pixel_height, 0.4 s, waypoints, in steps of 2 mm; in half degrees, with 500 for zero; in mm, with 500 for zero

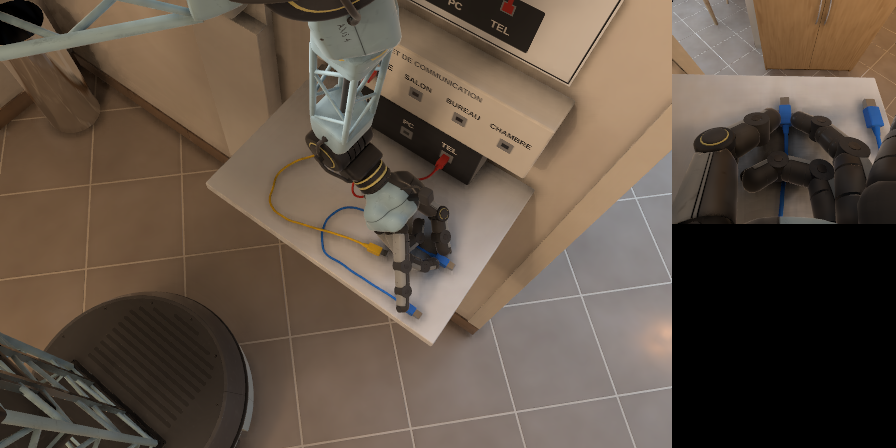R 196 880 358, 64 62 -46, -60 4 -80, 10, tips 0 -16 176, 30 125 156, 0 18 176, -30 -26 120. Camera 1780, 2 91 42, 100 -2 0

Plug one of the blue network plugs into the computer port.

R436248463500500501490t500504499i500502498m500494498r500500501
